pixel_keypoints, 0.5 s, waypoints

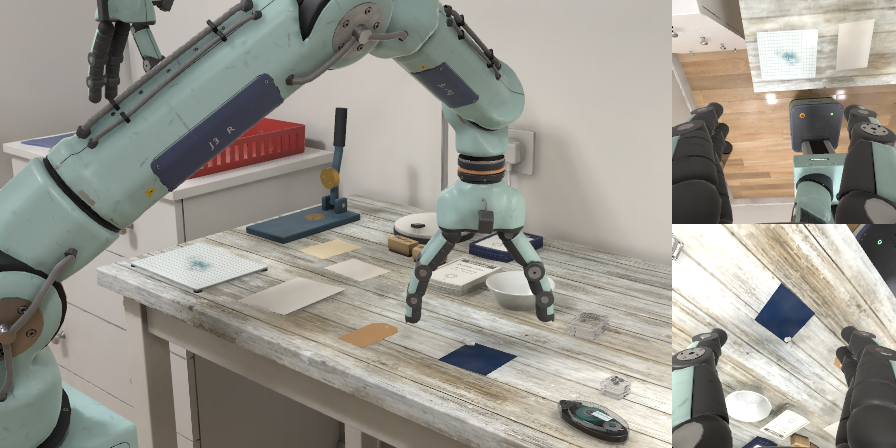R 190 109 1252, 3 95 31, -99 -1 12, 152, tips 0 -88 177, 15 86 179, -15 86 179. L -324 -206 1498, 3 96 29, 71 19 -68, 152, tips 0 92 177, 15 -91 178, -15 -91 178. Camera 538, -3 -96 -29

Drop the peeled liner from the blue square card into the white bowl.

R643495497683644466602603526t500516500i500480500m500480500 L291193500
